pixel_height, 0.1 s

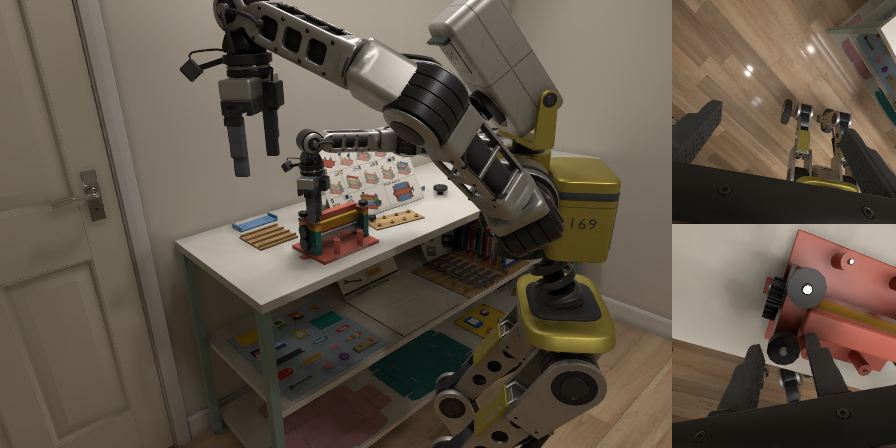R -81 486 1261, 0 100 0, 32 0 95, 39. L -127 180 722, 0 100 0, 25 0 97, 110. Base. Camera 622, -2 38 93, 100 5 0

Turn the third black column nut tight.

R314214136500442500500
